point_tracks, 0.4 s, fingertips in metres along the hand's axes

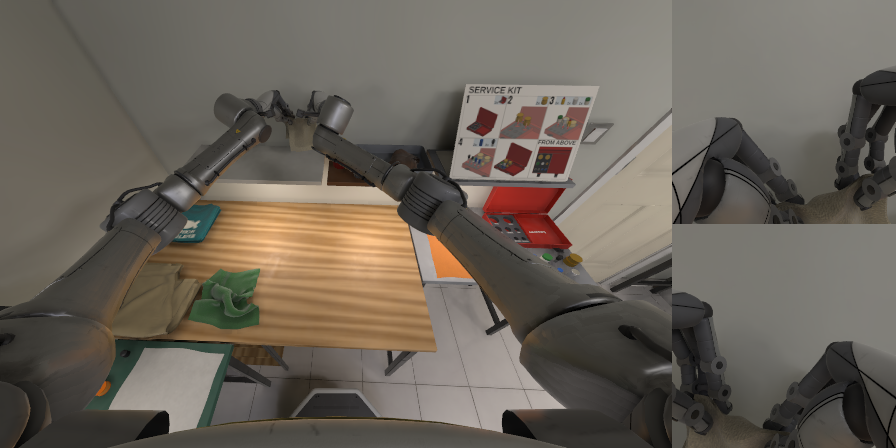R -90 -369 782, -39 12 91, 4 -99 15, 4, tips 16 38 135, 26 55 136, 10 60 136, -11 49 130. L -163 -370 783, 43 14 89, -4 99 -14, 2, tips 16 -38 135, 25 -56 136, 1 -56 135, -12 -50 131. Base. Head 0 48. Camera 836, 0 -66 -75
0: (320.5, 95.1, 0.672)
1: (309.1, 120.4, 0.780)
2: (309.4, 114.2, 0.784)
3 thumb: (0.016, 0.038, 0.135)
4 index: (0.026, 0.055, 0.136)
5 middle: (0.010, 0.060, 0.136)
6 ring: (-0.011, 0.049, 0.130)
10: (263.9, 94.4, 0.676)
11: (288.2, 119.9, 0.781)
12: (288.6, 114.1, 0.784)
13 thumb: (0.016, -0.038, 0.135)
14 index: (0.025, -0.056, 0.136)
15 middle: (0.001, -0.056, 0.135)
16 ring: (-0.012, -0.050, 0.131)
base: (0.000, 0.000, 0.000)
head: (-0.002, 0.839)

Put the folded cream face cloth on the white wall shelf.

0: (320.7, 98.7, 0.687)
1: (309.4, 123.3, 0.795)
2: (309.7, 118.2, 0.798)
3 thumb: (0.023, 0.084, 0.110)
4 index: (0.018, 0.027, 0.121)
5 middle: (0.006, 0.043, 0.128)
6 ring: (-0.011, 0.047, 0.128)
10: (265.5, 98.0, 0.690)
11: (289.0, 123.1, 0.795)
12: (289.5, 118.0, 0.798)
13 thumb: (0.023, -0.084, 0.110)
14 index: (0.019, -0.029, 0.123)
15 middle: (0.005, -0.042, 0.128)
16 ring: (-0.012, -0.051, 0.131)
